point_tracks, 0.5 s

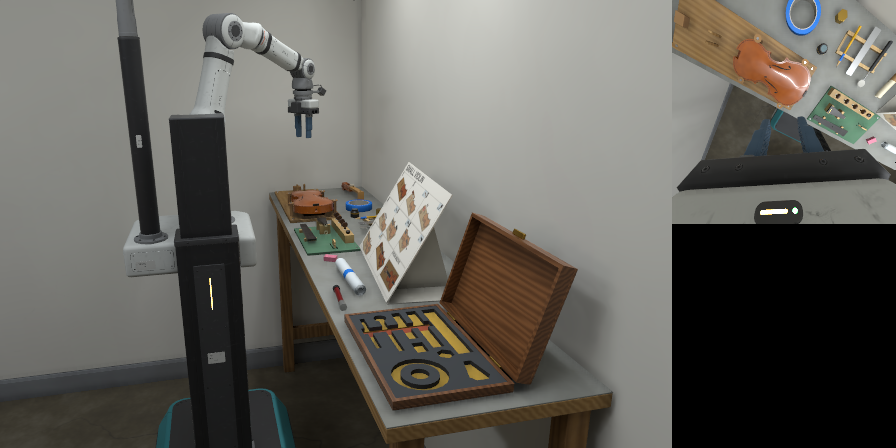R -114 -319 2020, 0 96 28, 74 19 -65, 38. Base. Camera 582, -1 -96 -29
0: (302.0, 98.5, 1.986)
1: (297.0, 132.4, 2.039)
2: (308.6, 133.8, 2.002)
base: (0.000, 0.000, 0.000)

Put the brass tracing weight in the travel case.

0: (330.4, 121.0, 2.012)
1: (327.0, 153.5, 2.071)
2: (334.7, 155.9, 2.022)
